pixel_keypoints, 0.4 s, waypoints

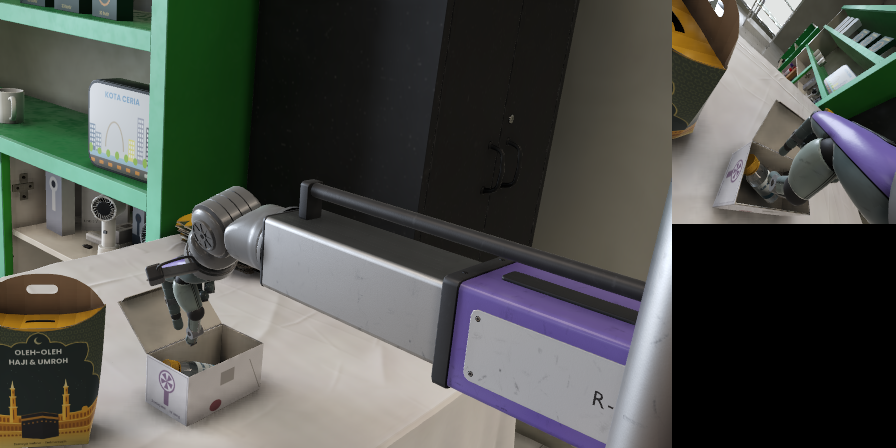R -206 140 1013, -4 90 43, -56 -38 74, 10, tips 15 24 121, 15 65 123, 7 32 70, -8 29 65, -17 31 56. Camera 580, 10 -95 -31

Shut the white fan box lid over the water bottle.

R336474514341604506334585514t500496500i499509500m500501509r499501510l499500508
